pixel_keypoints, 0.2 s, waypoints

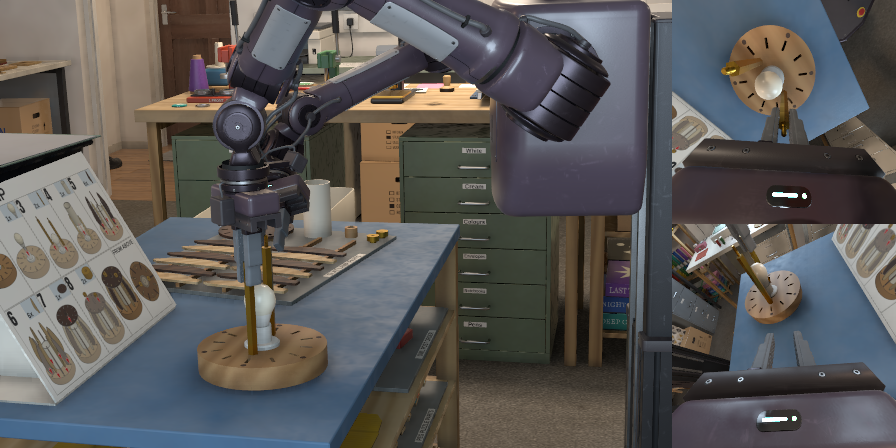R -108 33 1784, -6 75 -66, -91 24 35, 27. L -118 69 1524, 4 97 24, 55 18 -82, 13. Base. Camera 574, -4 -97 -24

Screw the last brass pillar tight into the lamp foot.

R439448500 L408445500420580495405567505 B500500500
